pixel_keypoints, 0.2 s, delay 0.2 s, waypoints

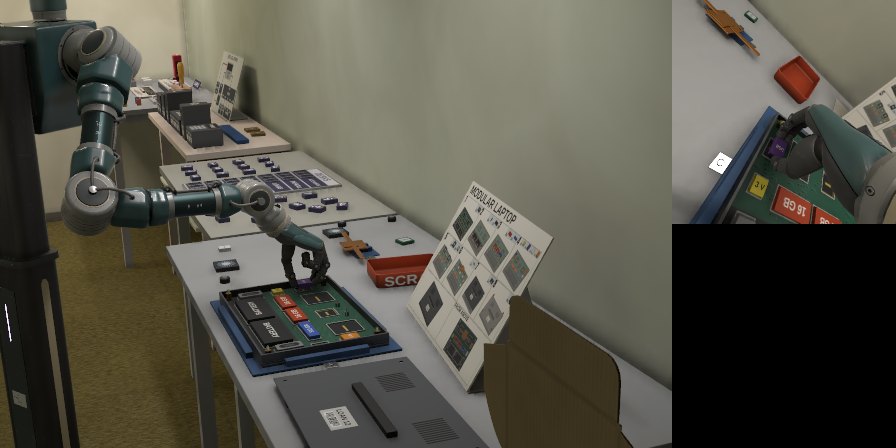R -65 117 1988, 4 96 28, 93 -14 34, 27, tips 15 23 125, 24 66 125, 7 65 126, -10 41 58, -22 42 52. Base. Camera 704, -4 -96 -28

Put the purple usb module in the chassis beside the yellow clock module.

R466500501462583502477578500t500509498i499497499m499496498r500499501l501498501 B500500500
